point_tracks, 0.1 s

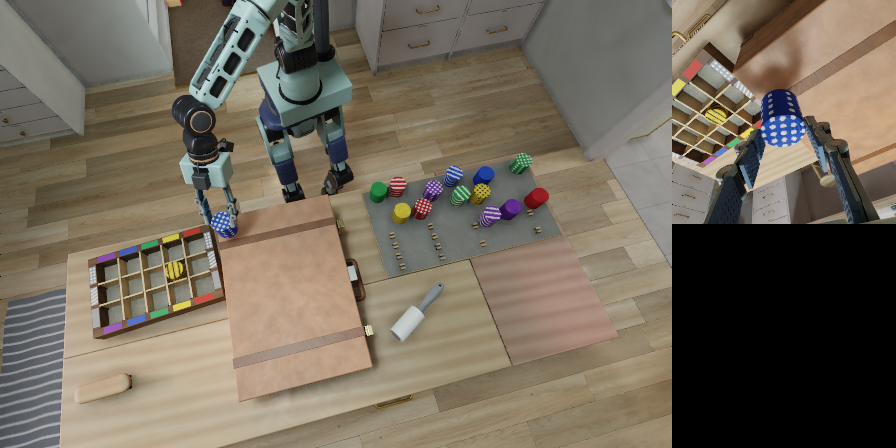R -298 -17 898, -4 72 69, 99 10 -5, 53. Base. Camera 1116, -1 -37 -93
0: (209.5, 178.8, 0.816)
1: (205.5, 215.1, 0.900)
2: (233.2, 217.9, 0.896)
base: (0.000, 0.000, 0.000)

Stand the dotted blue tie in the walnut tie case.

0: (189.9, 185.0, 0.829)
1: (187.3, 219.2, 0.914)
2: (212.3, 223.7, 0.909)
